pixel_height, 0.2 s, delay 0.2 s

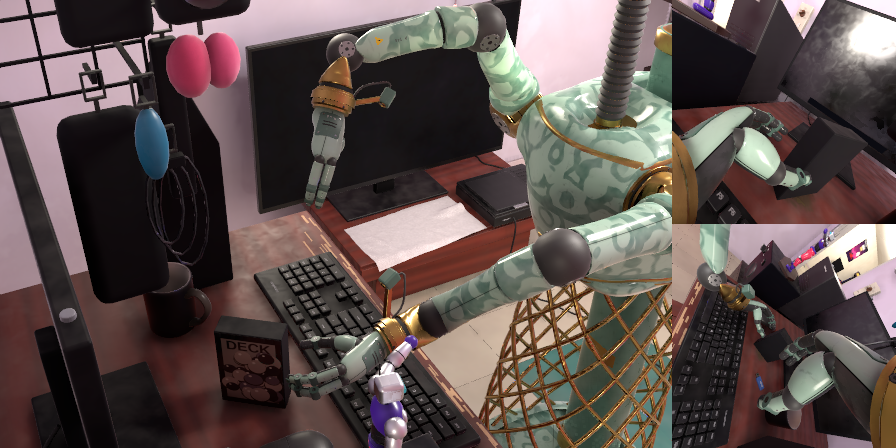R -27 626 989, -20 98 3, -16 0 -99, 55, tips 13 5 104, 17 73 105, 3 73 105. L -52 778 778, -95 23 20, 20 -1 98, 57, tips 13 -5 105, 18 -74 105, 3 -73 105. Camera 861, 0 57 82, 100 1 0

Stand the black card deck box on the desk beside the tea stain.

R320187236500500500501t500500500i500499500m500500500 L352352117500500500501t500501500i500500501m500500500
